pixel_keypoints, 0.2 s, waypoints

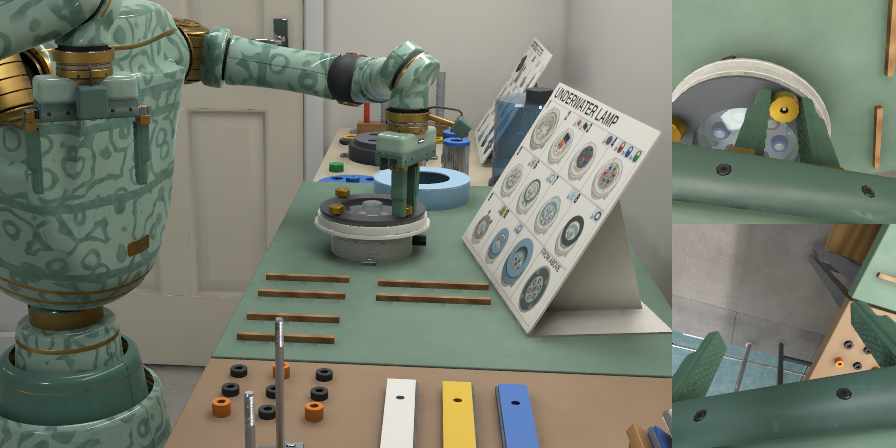R -290 -54 1191, -1 96 28, 91 -10 40, 110. L 106 -27 1567, -2 96 28, -53 23 -82, 24. Base. Camera 1319, 0 -96 -28

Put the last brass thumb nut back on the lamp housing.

R251278501200436501310423501 L571360502560475509576472495 B500500500
